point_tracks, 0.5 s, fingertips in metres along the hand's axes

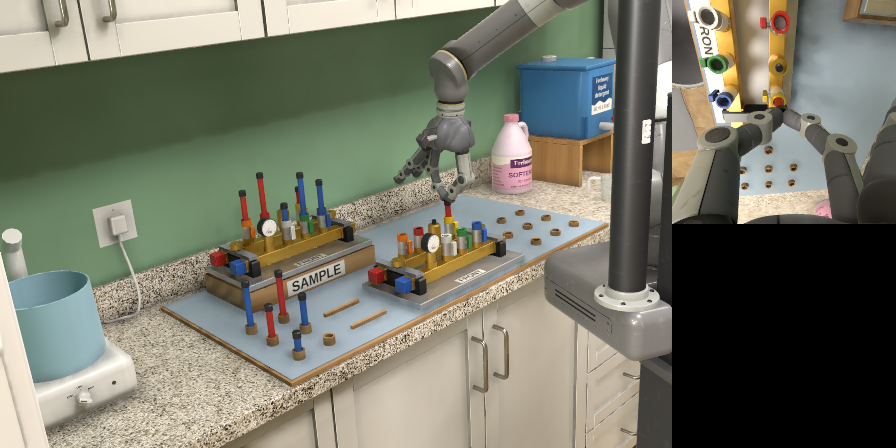R 246 -72 1584, 2 92 39, -65 -29 70, 0, tips 0 -13 175, 30 120 162, 0 8 178, -30 120 161. Camera 1502, -9 -95 -31
0: (448.1, 138.6, 1.537)
1: (449.0, 191.8, 1.577)
2: (442.2, 189.5, 1.591)
3 thumb: (0.000, -0.013, 0.175)
4 index: (0.030, 0.120, 0.162)
5 middle: (0.000, 0.008, 0.178)
6 ring: (-0.030, 0.120, 0.161)

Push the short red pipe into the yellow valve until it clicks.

0: (449.0, 147.0, 1.543)
1: (450.4, 200.0, 1.582)
2: (443.4, 197.7, 1.596)
3 thumb: (0.000, -0.004, 0.172)
4 index: (0.030, 0.114, 0.166)
5 middle: (0.000, -0.009, 0.171)
6 ring: (-0.030, 0.114, 0.166)
